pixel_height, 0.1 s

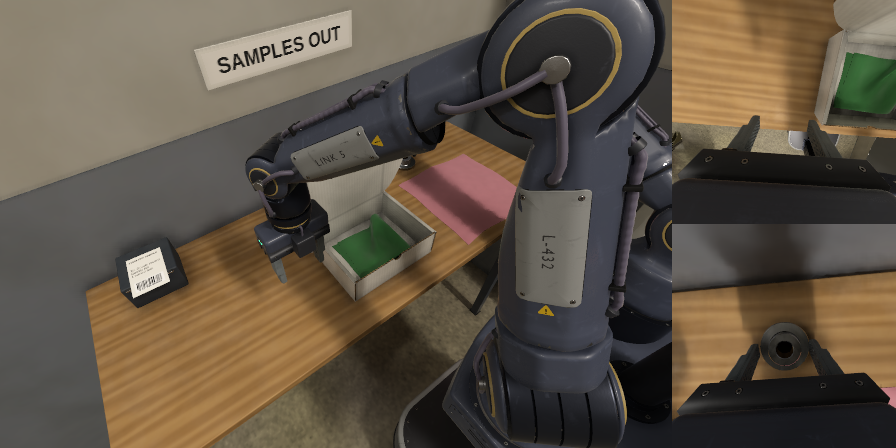R 190 621 872, -14 96 22, 82 -1 57, 71. L -90 478 351, 0 100 0, 83 0 56, 68. Base. Camera 650, -4 73 69, 100 5 0

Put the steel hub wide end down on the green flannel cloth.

R404156027500500500460 L300264171
